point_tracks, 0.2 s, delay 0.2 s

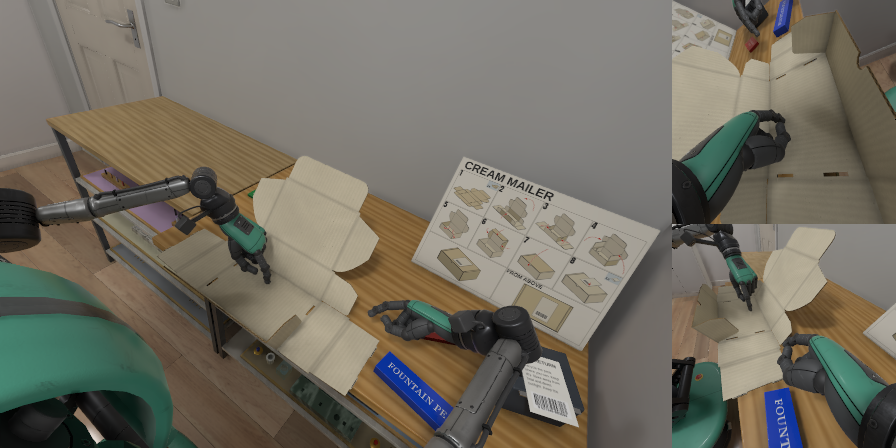R 99 222 604, -64 68 36, -28 -63 72, 0, tips 33 78 94, 29 110 121, 6 40 64, -10 37 59, -22 37 55. L -214 103 753, -24 74 63, -95 -31 0, 0, tips 32 -78 95, 29 -110 121, 6 -40 64, -10 -37 58, -22 -38 55. Base. Camera 1354, 14 -77 -62
0: (435.7, 303.2, 0.562)
1: (390.1, 346.2, 0.597)
2: (385.8, 336.6, 0.612)
3: (0.033, 0.078, 0.094)
4: (0.029, 0.110, 0.121)
5: (0.006, 0.040, 0.064)
6: (-0.010, 0.037, 0.059)
7: (-0.022, 0.037, 0.055)
10: (246.9, 229.7, 0.677)
11: (239.2, 265.5, 0.753)
12: (247.4, 268.2, 0.753)
13: (0.032, -0.078, 0.095)
14: (0.029, -0.110, 0.121)
15: (0.006, -0.040, 0.064)
16: (-0.010, -0.037, 0.058)
17: (-0.022, -0.038, 0.055)
base: (0.000, 0.000, 0.000)

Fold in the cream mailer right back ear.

0: (437.9, 302.8, 0.575)
1: (392.2, 344.1, 0.610)
2: (388.1, 334.7, 0.625)
5: (0.006, 0.041, 0.064)
10: (246.4, 234.8, 0.684)
11: (236.1, 268.6, 0.759)
12: (244.0, 271.7, 0.760)
14: (0.029, -0.089, 0.126)
16: (-0.010, -0.038, 0.058)
